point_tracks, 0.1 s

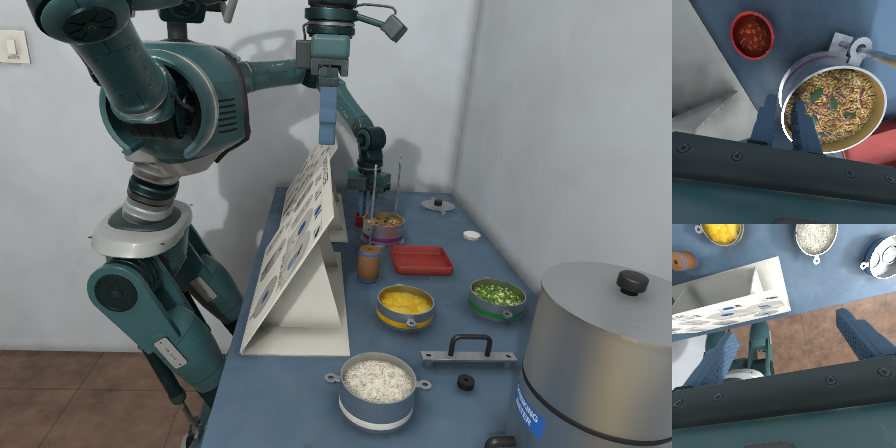R -13 -137 655, -5 93 38, 2 38 -93, 110. L 87 -31 1295, -3 93 37, 83 24 -51, 18. Base. Camera 521, 5 -93 -38
0: (329.7, 34.5, 0.610)
1: (326.0, 118.2, 0.715)
2: (326.2, 135.1, 0.594)
10: (368.5, 170.4, 1.250)
11: (371.8, 213.5, 1.286)
12: (360.2, 210.5, 1.305)
base: (0.000, 0.000, 0.000)

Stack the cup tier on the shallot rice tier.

0: (325.3, 46.6, 0.595)
1: (331.0, 131.2, 0.696)
2: (311.0, 148.8, 0.583)
10: (369.2, 160.4, 1.240)
11: (372.5, 204.1, 1.275)
12: (360.8, 201.2, 1.294)
